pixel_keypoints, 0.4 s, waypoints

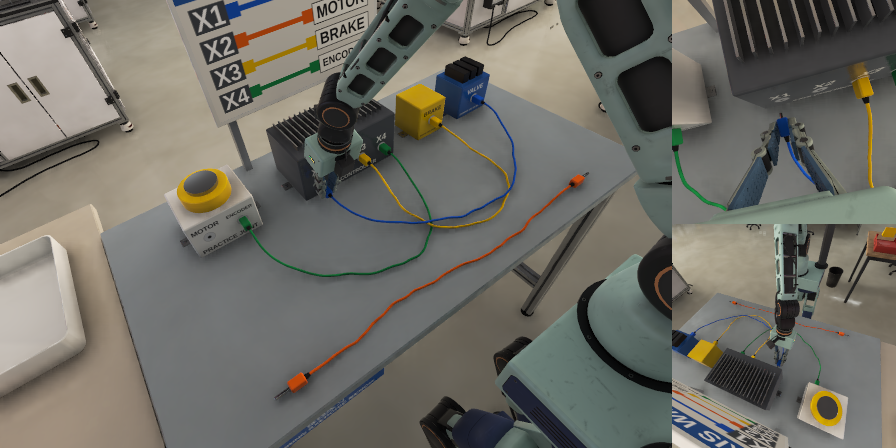R -21 -84 843, -10 40 91, 82 -48 30, 17. Base. Camera 651, -9 -64 -76

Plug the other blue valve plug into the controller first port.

R491388517484436518491431512 B500500500
